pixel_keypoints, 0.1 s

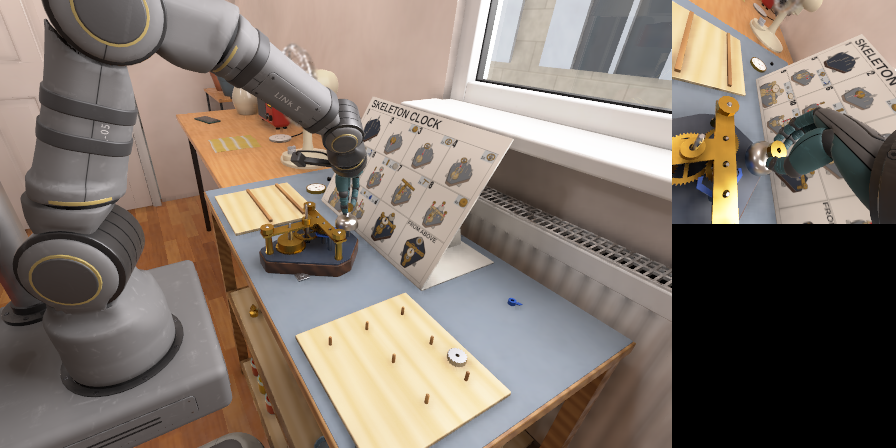R 24 -38 721, -1 87 50, 29 -47 83, 20, tips 13 23 105, 20 55 105, 5 56 105. Base. Camera 428, 1 -87 -50

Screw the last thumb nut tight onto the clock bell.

R512388501509477510512469493t501504499i500496499m500499500
